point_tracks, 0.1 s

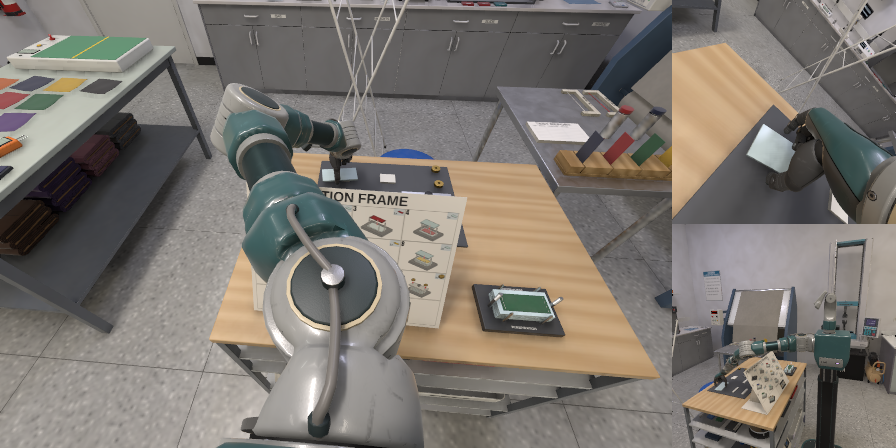R 0 -172 929, 0 63 77, -7 -77 63, 47, tips 15 4 124, 15 89 125, 6 43 74, -10 40 66, -21 39 60. Base. Head -86 50. Camera 637, 0 -64 -77
0: (335.0, 139.2, 0.836)
1: (335.9, 177.5, 0.908)
2: (334.4, 164.2, 0.950)
3: (0.015, 0.004, 0.124)
4: (0.015, 0.089, 0.125)
5: (0.006, 0.043, 0.074)
6: (-0.010, 0.040, 0.066)
7: (-0.021, 0.039, 0.060)
base: (0.000, 0.000, 0.000)
head: (-1.498, 0.874)

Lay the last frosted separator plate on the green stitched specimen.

0: (334.9, 141.9, 0.843)
1: (335.8, 179.6, 0.915)
2: (334.3, 166.3, 0.957)
3: (0.015, 0.005, 0.124)
5: (0.006, 0.043, 0.075)
head: (-1.496, 0.874)
